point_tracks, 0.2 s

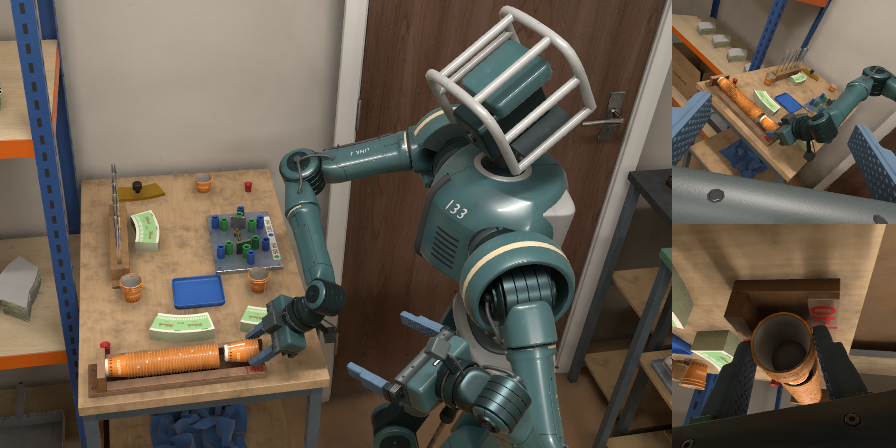R -162 248 1733, -68 53 51, 18 79 -58, 46. L 69 177 1273, -71 -28 64, 67 -56 49, 110. Base. Camera 1287, 7 -80 -59
0: (293.2, 319.1, 1.672)
1: (251.5, 333.1, 1.752)
2: (255.7, 362.2, 1.714)
10: (447.1, 376.5, 1.196)
11: (409.8, 317.0, 1.305)
12: (352.8, 372.5, 1.241)
base: (0.000, 0.000, 0.000)

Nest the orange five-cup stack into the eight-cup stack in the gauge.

0: (282.8, 322.4, 1.671)
1: (241.5, 336.5, 1.750)
2: (245.2, 364.9, 1.713)
10: (447.1, 376.6, 1.196)
11: (409.8, 317.0, 1.305)
12: (352.8, 372.6, 1.241)
